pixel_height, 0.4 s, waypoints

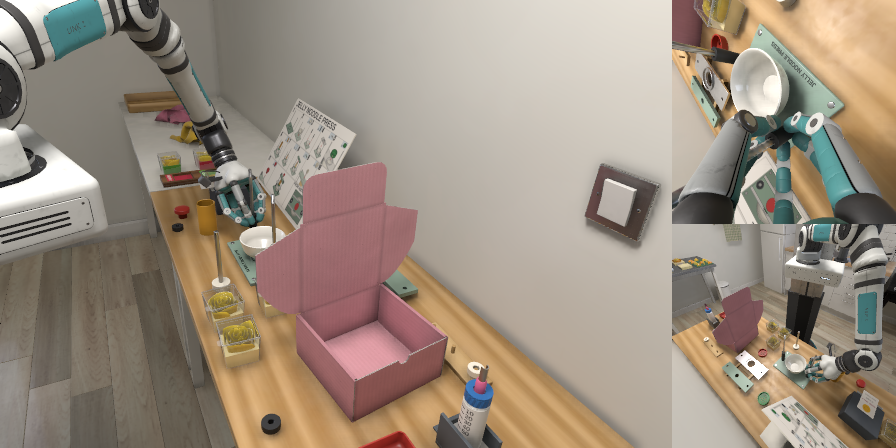R -196 536 1048, 43 80 -42, -6 49 87, 21, tips 0 -20 147, 14 -6 146, 11 15 147, -11 13 146, -19 -7 148. Base. Camera 606, 1 46 89, 100 -3 0

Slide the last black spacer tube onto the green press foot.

R250203111500500501515t500494500i508498500m505507500r495507500l494498499 B500500500
